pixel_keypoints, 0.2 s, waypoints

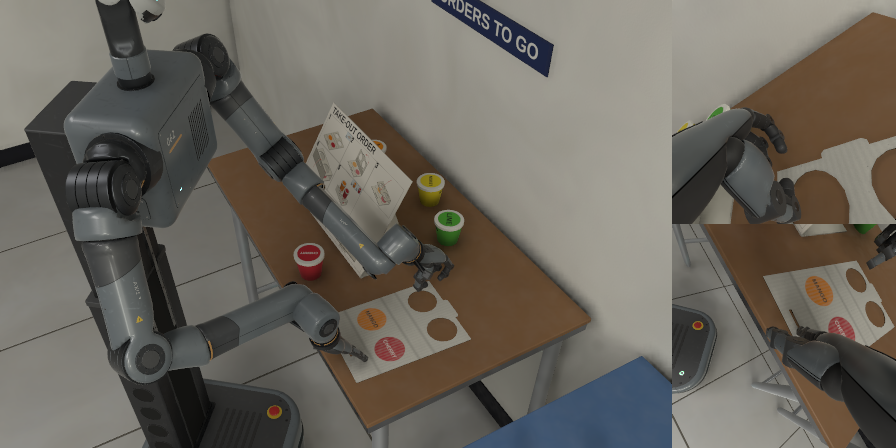R -29 337 1510, -21 91 37, 59 -18 79, 47, tips 71 87 86, 34 145 95, 6 157 96, -22 148 93. L 239 147 1698, 4 75 67, -75 46 -47, 18, tips 17 -23 107, 26 -70 109, 6 -44 75, -13 -40 67. Base. Camera 1287, -4 -75 -67

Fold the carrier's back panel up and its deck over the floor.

R497657502477732502493718499t500500500i500501498m500495507r500500500 L597536501590591502599583500t500500500i500500499m500501500r500501500 B500500500
